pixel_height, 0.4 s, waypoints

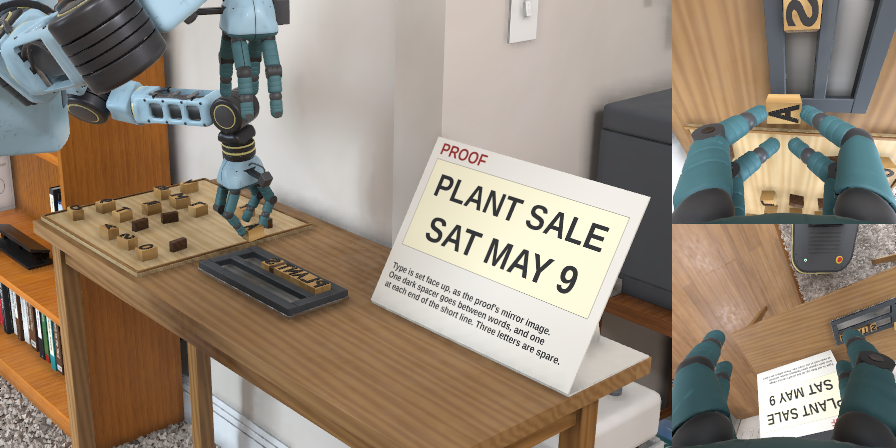R -111 310 1336, 0 100 0, -30 0 95, 112, tips 19 -66 131, 19 66 131, -19 66 131, -19 -66 131. L -167 661 1834, 5 99 13, -79 12 -60, 29, tips 19 22 131, 19 -23 131, -19 -12 128, -19 12 128. Base. Camera 736, 0 34 94, 100 0 0

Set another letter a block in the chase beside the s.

R249096425500500500500t500500500i500500500m500500500r500500500 L255235065502497496486t500498500i500504499m500494502r500507502
